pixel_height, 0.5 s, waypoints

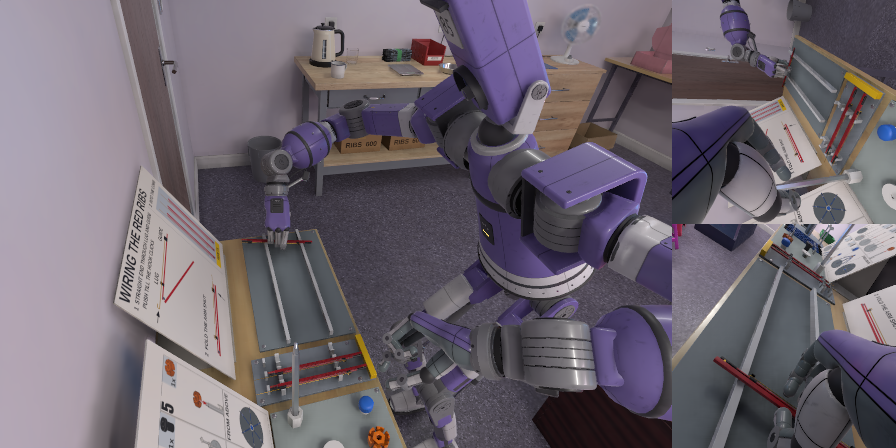R -101 701 833, 0 100 0, 10 0 -100, 6, tips 17 32 107, 18 62 108, 6 43 74, -10 40 66. L 110 498 319, -69 69 -21, 29 0 -96, 5, tips 15 -33 124, 15 -61 126, 6 -44 74, -10 -40 66. Base. Camera 710, 4 60 80, 100 -7 0

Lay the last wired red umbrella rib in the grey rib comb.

R274243009500501500501t500500500i499499500m500500500r500500499 L389372212500500500501i500501500m500500499r500500499 B500500500
